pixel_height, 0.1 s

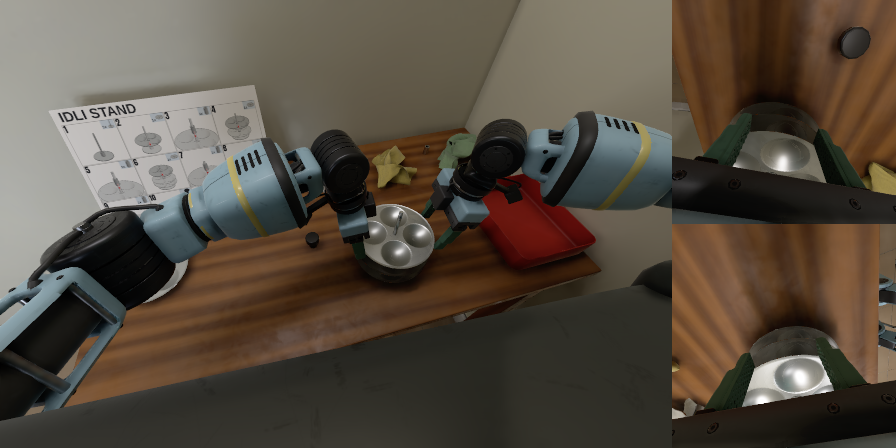R 209 459 328, -19 98 -2, 13 1 -99, 71. L 42 458 306, 18 98 3, -14 0 99, 72. Base. Camera 562, 0 80 60, 100 0 0

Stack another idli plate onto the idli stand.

R429229103499499503498 L359236105501499497499 B500500500
